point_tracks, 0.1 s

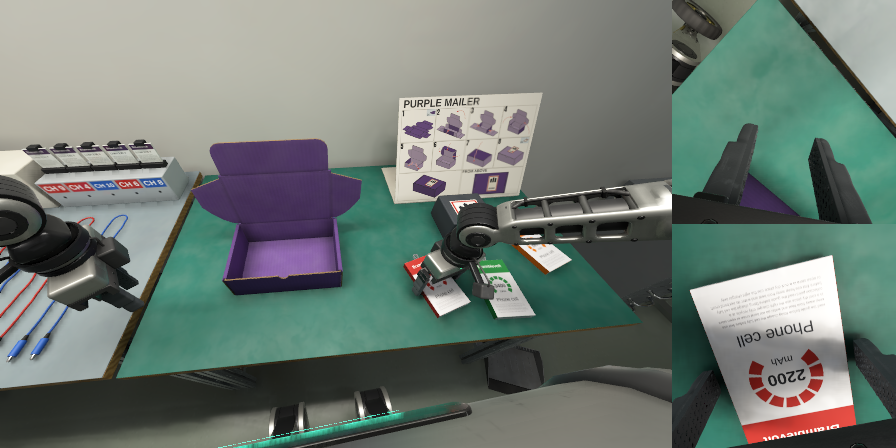R 241 138 543, 0 65 76, -93 28 -24, 102. L -357 120 395, -1 64 76, -63 -60 50, 40. Base. Head -9 50. Camera 521, 0 -64 -77
0: (455.8, 253.3, 0.452)
1: (456.0, 272.3, 0.558)
2: (414.1, 289.8, 0.529)
10: (68.1, 255.0, 0.303)
11: (126.7, 279.5, 0.410)
12: (132.8, 305.7, 0.380)
base: (0.000, 0.000, 0.000)
head: (-0.155, 0.871)

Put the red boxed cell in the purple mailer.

0: (455.9, 253.3, 0.452)
1: (452.8, 273.6, 0.556)
2: (417.8, 288.3, 0.531)
10: (68.1, 255.2, 0.303)
11: (126.7, 279.6, 0.410)
12: (132.8, 305.8, 0.380)
